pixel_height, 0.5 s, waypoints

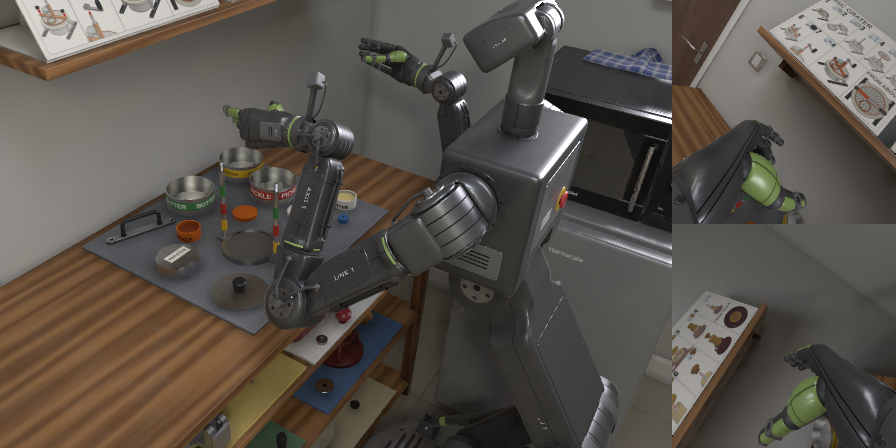R 96 543 1540, -99 -13 3, 2 3 100, 96, tips 15 -12 123, 21 106 124, 4 106 125, -13 107 122, -28 104 102. L -142 549 1206, -30 15 94, 95 0 30, 52, tips 15 0 124, 15 -91 125, 6 -44 75, -10 -40 66, -21 -39 60. Base. Camera 933, 3 56 83, 100 -5 0

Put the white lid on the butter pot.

R365050391500500500500 L282145236444526489499t500499500i500500500m500500500r500500500l500500500
